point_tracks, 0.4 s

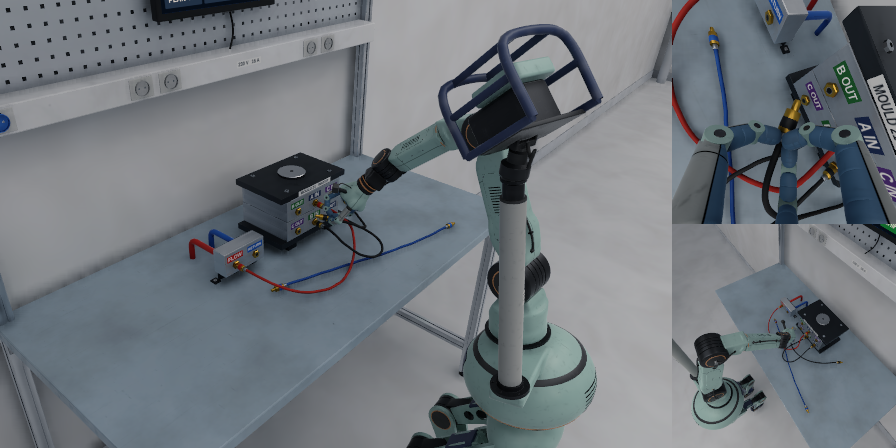R -20 -17 1732, -67 59 45, 3 -59 81, 4, tips 0 -12 133, 6 3 128, -6 10 133. Base. Camera 1009, 4 -86 -51
0: (355.8, 193.0, 1.677)
1: (328.3, 219.8, 1.722)
2: (328.6, 215.2, 1.742)
3: (0.000, -0.012, 0.133)
4: (0.006, 0.003, 0.128)
5: (-0.006, 0.010, 0.133)
base: (0.000, 0.000, 0.000)

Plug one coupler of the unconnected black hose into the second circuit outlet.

0: (343.6, 197.3, 1.670)
1: (316.0, 219.8, 1.729)
2: (318.0, 216.2, 1.746)
3: (0.000, -0.006, 0.130)
4: (0.006, 0.004, 0.129)
5: (-0.003, 0.001, 0.129)
